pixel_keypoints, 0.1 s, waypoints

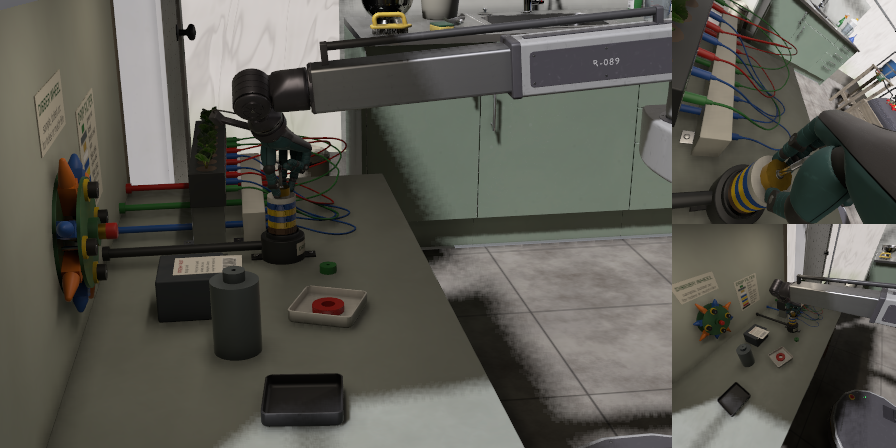R -101 -69 1836, 2 94 34, 46 -31 83, 24, tips 14 27 122, 24 66 123, 6 64 122, -8 28 67, -17 30 59. Camera 1486, -2 -94 -33

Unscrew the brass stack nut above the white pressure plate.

R443350501445447503445440498t505527489i498483496m500489495r500500497l500501500
